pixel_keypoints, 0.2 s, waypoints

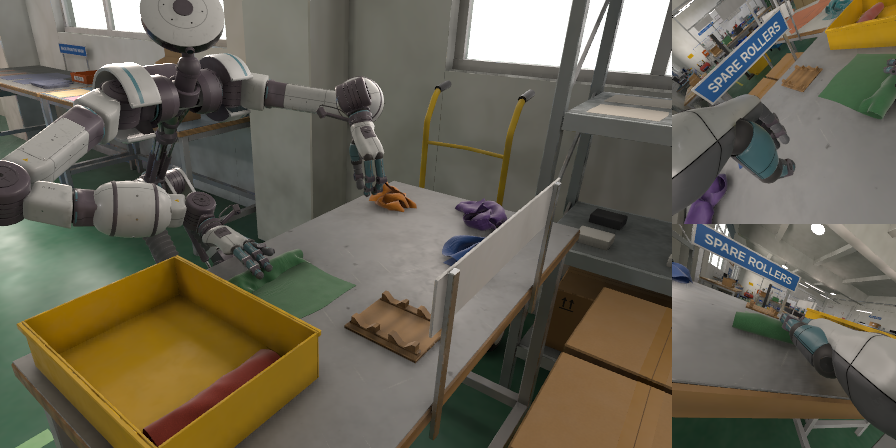R -212 145 1238, 42 90 10, 43 -10 -90, 36, tips 72 128 92, 38 177 119, 7 192 123. L 79 -103 1319, -1 91 42, -44 -38 81, 30, tips 21 -33 153, 29 -83 155, 6 -83 155. Base. Camera 1465, 1 -91 -42

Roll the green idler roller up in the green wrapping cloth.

R395520503413583502418583507t499500500i500500500m499496505 L529378500522438502533448497t500500500i500500500m500500500 B500500500
